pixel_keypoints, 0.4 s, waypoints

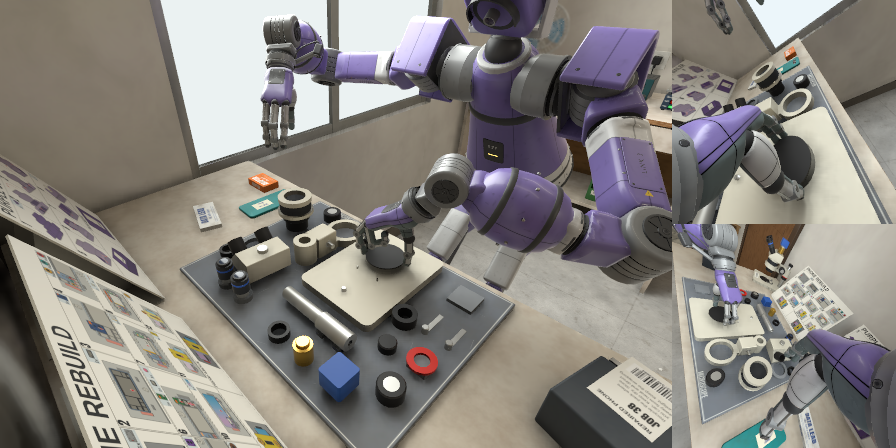R -114 -206 849, 1 83 55, -10 55 -83, 96, tips 15 -12 123, 21 106 124, 4 106 125, -13 107 122. L 101 58 753, 1 84 55, 86 27 -43, 74, tips 15 -1 125, 24 -90 126, 6 -90 126, -10 -42 56. Base. Camera 514, -1 -83 -55

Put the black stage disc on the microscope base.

R445282500t500500500i500500500m500500500r500500500 L553470505567555508532537499t500489501i499505500m500506500r500499500 B500500500
